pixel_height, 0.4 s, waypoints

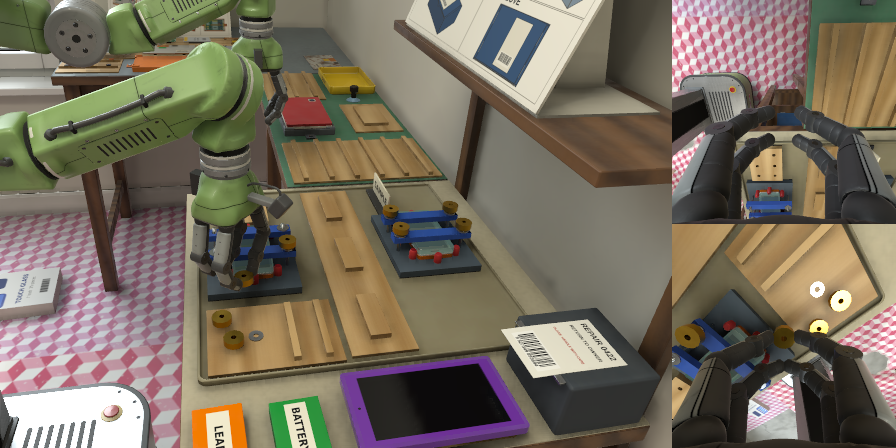R -115 451 612, 1 100 0, -46 0 -89, 18, tips 18 -17 146, 18 18 146, -18 6 142, -18 -6 142. L -130 391 1037, 0 100 0, 99 0 17, 21, tips 19 19 147, 18 -18 146, -18 -18 146, -18 18 146. Base. Camera 512, 3 52 85, 100 -5 0

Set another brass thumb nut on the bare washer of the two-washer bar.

R207237086499414501485t500513495i500480492m500493496r500507496 L257114121500500500500t500500500i500500500m500500500r500500500 B500500500
